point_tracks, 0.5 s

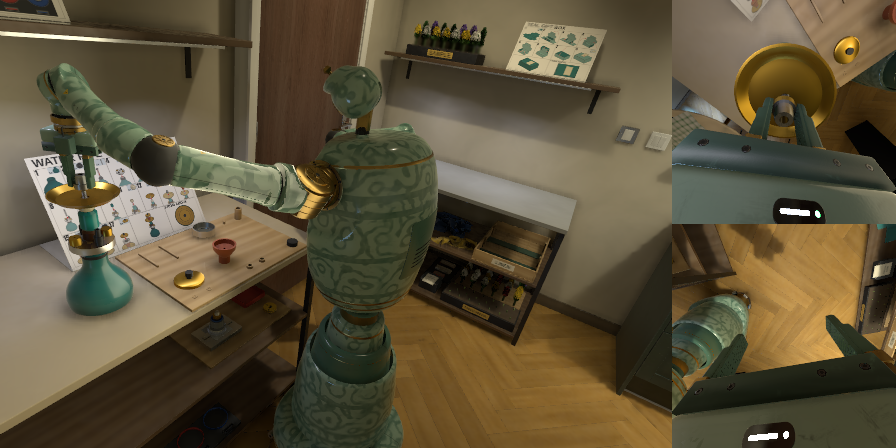R 254 -178 1654, -13 89 44, 54 -31 78, 110. L -584 -97 883, -13 89 44, 99 10 9, 30. Base. Camera 716, 13 -89 -44
0: (399.7, 154.6, 1.601)
1: (387.5, 185.1, 1.603)
2: (400.2, 178.2, 1.705)
10: (71.4, 128.6, 0.830)
11: (91.9, 181.9, 0.885)
12: (68.9, 179.5, 0.881)
base: (0.000, 0.000, 0.000)

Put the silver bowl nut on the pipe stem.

0: (399.8, 154.6, 1.601)
1: (387.5, 185.1, 1.604)
2: (400.2, 178.2, 1.705)
10: (72.5, 130.6, 0.833)
11: (86.0, 182.9, 0.887)
12: (76.8, 181.9, 0.885)
